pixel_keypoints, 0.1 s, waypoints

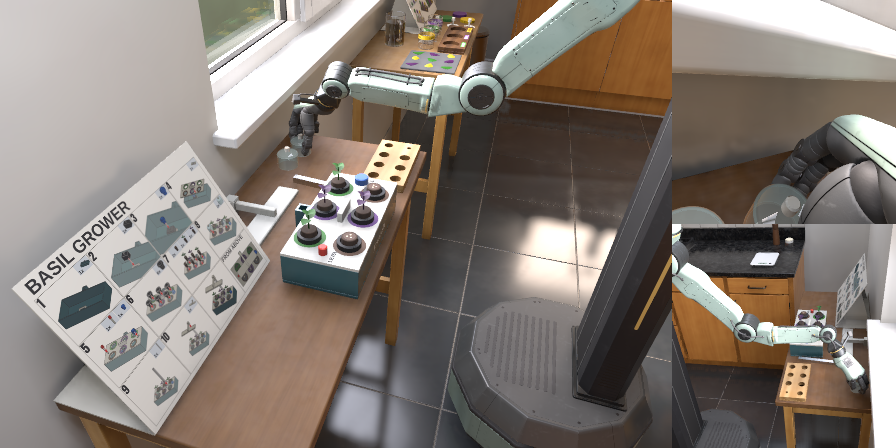R -99 -229 1472, -19 83 53, -36 -56 74, 52, tips 20 20 149, 31 90 150, 8 91 150, -13 48 78. Base. Camera 730, -1 -80 -60

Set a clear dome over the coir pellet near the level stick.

R472291451468361457463348450t500511499i499494499m500493499r500501493 B501500500
